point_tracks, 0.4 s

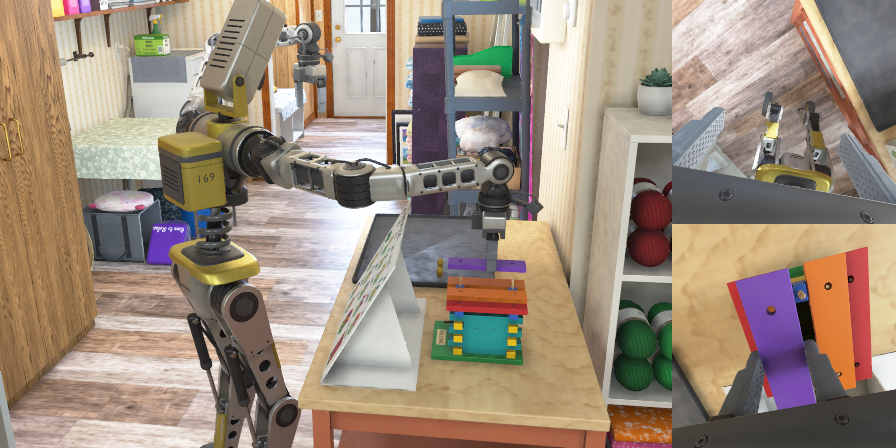R 334 81 1567, 2 94 34, -18 33 -93, 39. L -75 -350 2160, 3 94 34, 57 26 -78, 110. Base. Camera 797, -3 -94 -34
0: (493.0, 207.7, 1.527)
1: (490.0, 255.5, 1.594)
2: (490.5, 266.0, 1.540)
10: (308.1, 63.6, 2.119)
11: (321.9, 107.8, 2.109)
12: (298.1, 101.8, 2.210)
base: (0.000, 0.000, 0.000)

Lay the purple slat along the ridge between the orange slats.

0: (492.9, 209.1, 1.519)
1: (489.9, 258.0, 1.582)
2: (490.4, 266.7, 1.537)
10: (308.1, 63.6, 2.119)
11: (321.9, 107.8, 2.109)
12: (298.1, 101.9, 2.210)
